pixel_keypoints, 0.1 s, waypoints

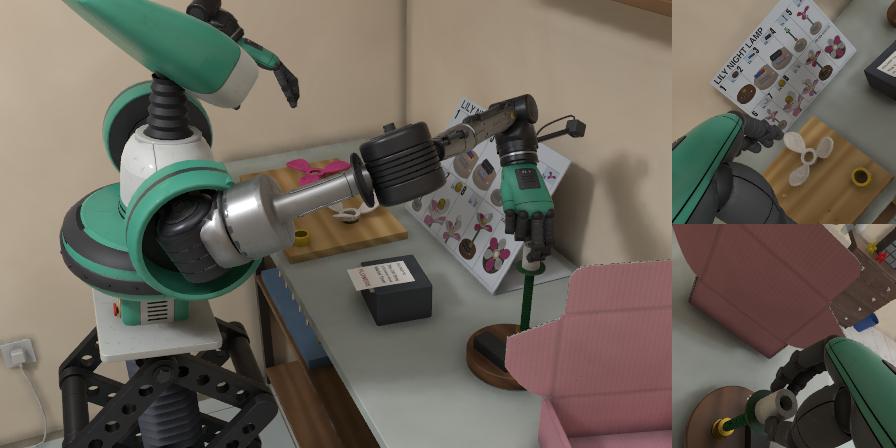R 320 40 1222, 5 88 46, 8 46 -88, 21, tips 14 28 124, 24 64 125, 6 65 125, -10 43 56, -22 42 51. L -147 -250 1554, 4 88 47, -100 5 -3, 96, tips 15 12 123, 21 -106 124, 4 -106 125, -13 -107 122, -28 -104 102. Base. Camera 1649, -4 -88 -47

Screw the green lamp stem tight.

R701434499691524501701544498t500498500i500502500m500502500r500500500l500500500 L424233500 B500500500
